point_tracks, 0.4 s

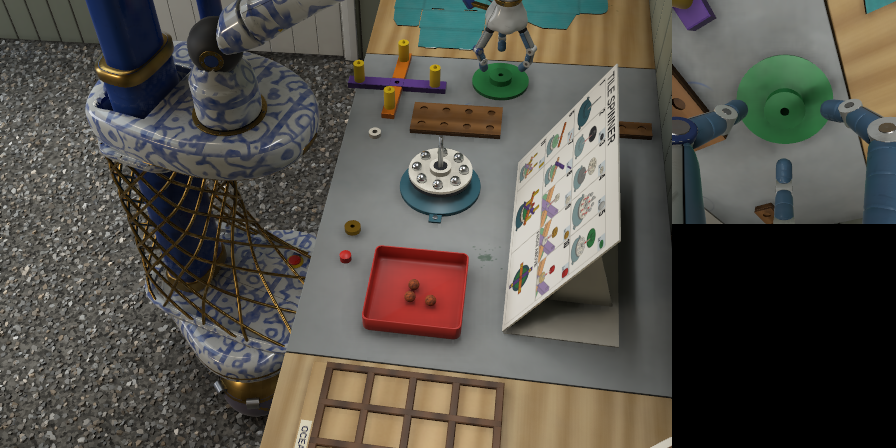R 363 -360 1875, 7 68 73, 91 -35 24, 76, tips 0 -46 147, 40 23 146, -40 23 146. Base. Camera 1228, -7 -67 -73
0: (506.0, 10.5, 1.787)
1: (482.8, 64.6, 1.863)
2: (520.6, 51.3, 1.887)
3: (0.000, -0.046, 0.147)
4: (0.040, 0.023, 0.146)
5: (-0.040, 0.023, 0.146)
base: (0.000, 0.000, 0.000)

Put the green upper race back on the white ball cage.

0: (504.1, 25.5, 1.817)
1: (483.4, 77.4, 1.894)
2: (516.5, 65.5, 1.914)
3: (0.000, -0.041, 0.147)
4: (0.035, 0.020, 0.146)
5: (-0.034, 0.020, 0.146)
